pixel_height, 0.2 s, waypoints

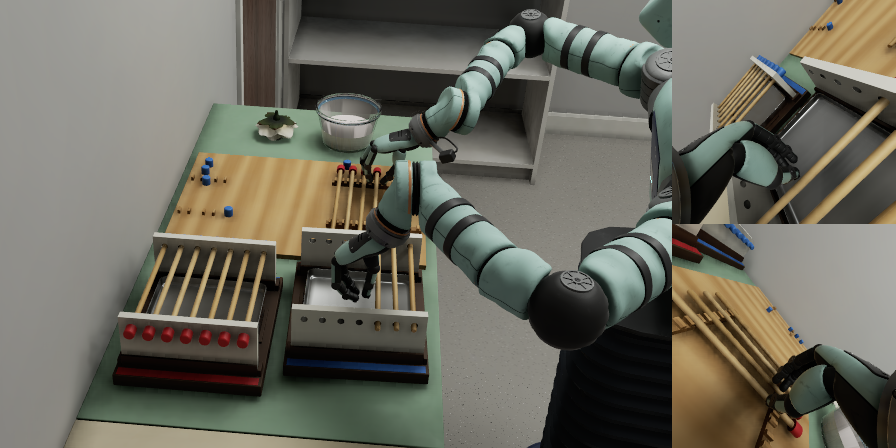R 116 845 1477, -22 97 9, -97 -22 7, 13, tips 13 27 105, 20 52 105, 6 52 106. L 72 808 1068, 18 98 -1, 98 -18 -4, 3, tips 13 -32 105, 20 -47 106, 5 -48 105. Base. Camera 890, 2 54 84, 100 -4 0

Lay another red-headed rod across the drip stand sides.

R376183031500500500500t500500500i500500500m500500500 L359291082500500500501t500500500i500500500m500500500 B500500500
